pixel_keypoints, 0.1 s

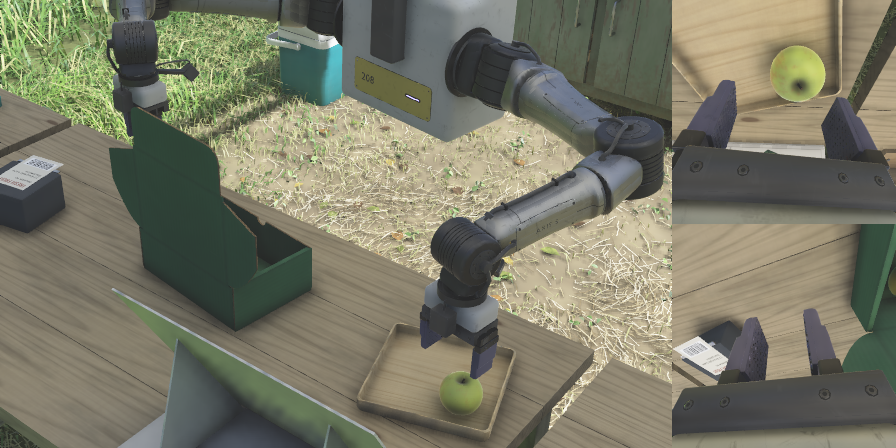R -348 -167 1862, -1 84 54, 70 39 -60, 36. L 173 182 1476, -1 84 54, 70 39 -60, 82. Base. Camera 1846, 1 -84 -54

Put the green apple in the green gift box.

R303270500 L633593495654720494600671495
